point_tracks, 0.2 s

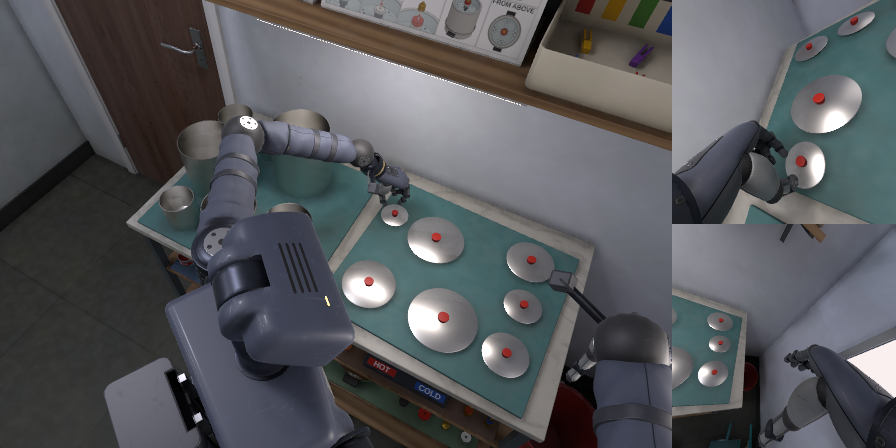R 398 196 700, -1 59 80, 86 -41 31, 96, tips 15 -12 123, 21 106 124, 4 106 125, -13 107 122, -28 104 102. L 165 -64 1351, -1 59 80, -99 10 -9, 16, tips 15 -25 124, 16 -69 125, 6 -43 74, -10 -40 66, -22 -38 59. Base. Camera 1113, 1 -59 -80
0: (643.4, 319.4, 0.604)
1: (573.1, 373.2, 0.682)
2: (626.1, 335.1, 0.718)
3: (0.015, -0.012, 0.123)
4: (0.021, 0.106, 0.124)
5: (0.004, 0.106, 0.125)
6: (-0.013, 0.107, 0.122)
7: (-0.028, 0.104, 0.102)
10: (396.7, 172.6, 1.254)
11: (385.7, 201.5, 1.349)
12: (397.9, 200.3, 1.352)
13: (0.015, -0.025, 0.124)
14: (0.016, -0.069, 0.125)
15: (0.006, -0.043, 0.074)
16: (-0.010, -0.040, 0.066)
17: (-0.022, -0.038, 0.059)
base: (0.000, 0.000, 0.000)

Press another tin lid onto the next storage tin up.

0: (643.1, 319.4, 0.604)
1: (572.9, 373.2, 0.682)
2: (625.8, 335.1, 0.718)
10: (399.6, 178.9, 1.256)
11: (388.4, 207.3, 1.351)
12: (400.6, 206.1, 1.354)
14: (0.016, -0.068, 0.125)
17: (-0.021, -0.039, 0.059)
